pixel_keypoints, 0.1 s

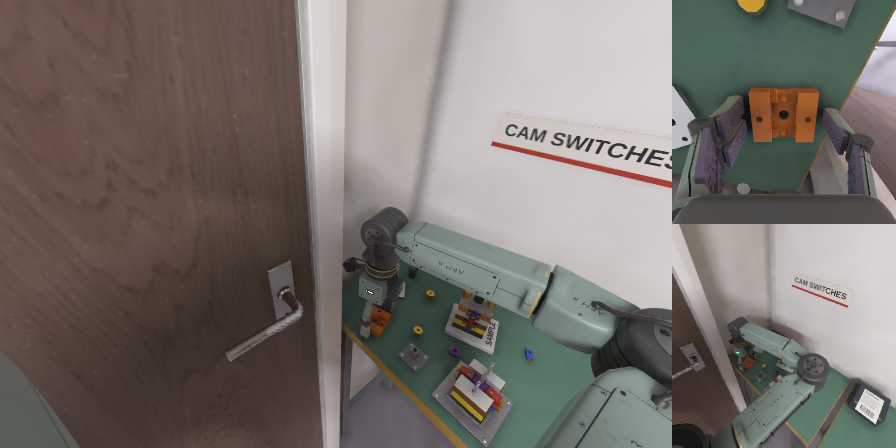R 91 216 636, 0 84 55, -56 46 -69, 80. Base. Camera 548, 0 -84 -55

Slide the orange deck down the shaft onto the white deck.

R542581500545621487530654513 B500500500
